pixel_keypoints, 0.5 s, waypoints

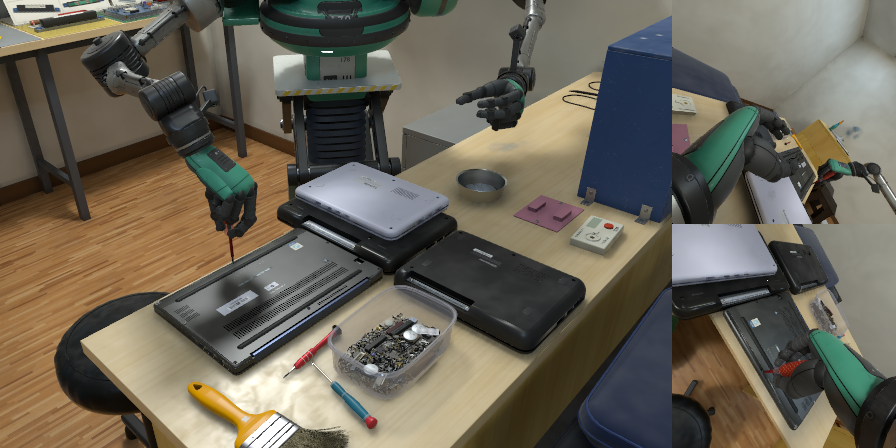R -171 3 966, -15 85 50, 94 28 -19, 9, tips 15 33 124, 24 59 125, 6 56 125, -10 43 56, -22 42 51. L 248 -215 1085, -89 27 -38, -46 -42 78, 42, tips 15 -18 124, 23 -75 126, 6 -75 125, -10 -40 66, -21 -39 60. Base. Camera 584, -2 -86 -51

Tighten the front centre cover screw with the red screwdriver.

R392409489389499505395510497t502516495i498490496m501496499r500500500l500500500 L687302500624313502648327498t500500500i500500500m500500500r500500500l500500500 B500500500
